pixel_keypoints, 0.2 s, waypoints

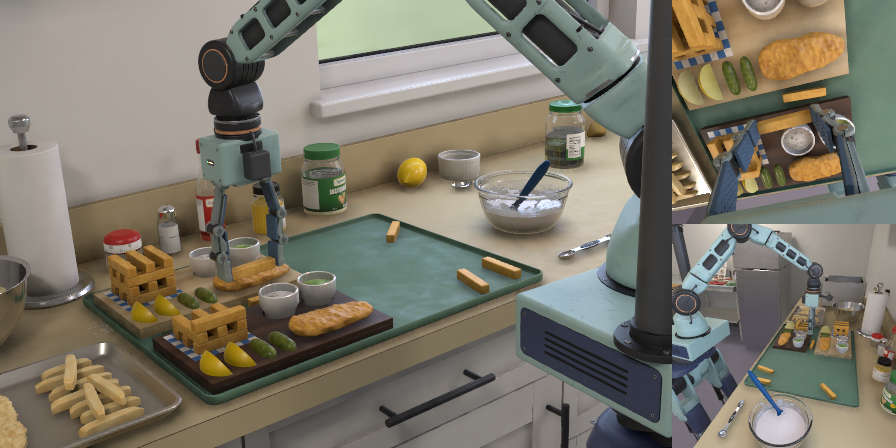R -122 50 1299, 6 94 32, 79 -24 57, 75. Base. Camera 541, -6 -95 -32

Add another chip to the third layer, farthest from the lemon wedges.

R379444469360581471416556469
